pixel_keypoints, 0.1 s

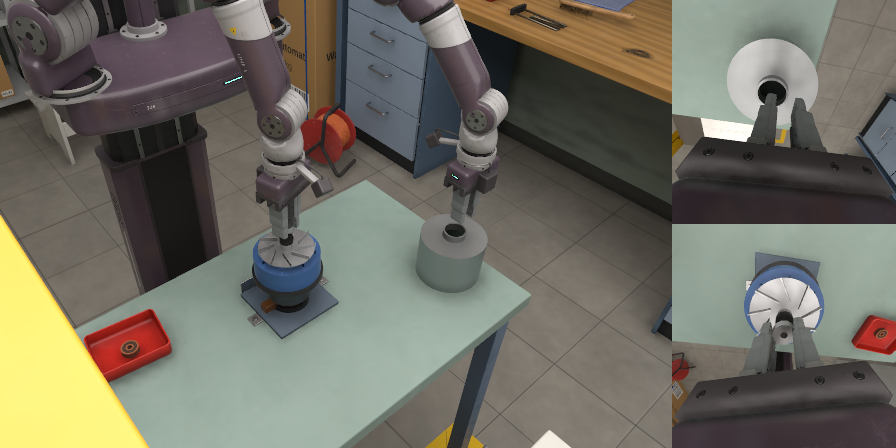R -89 1 1038, -3 75 66, -52 55 -65, 25. L 249 -24 1149, -2 75 66, 77 -41 49, 21. Base. Camera 886, 2 -75 -66

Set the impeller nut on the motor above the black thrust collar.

R447422504452498496446508511 L636405500 B500500500
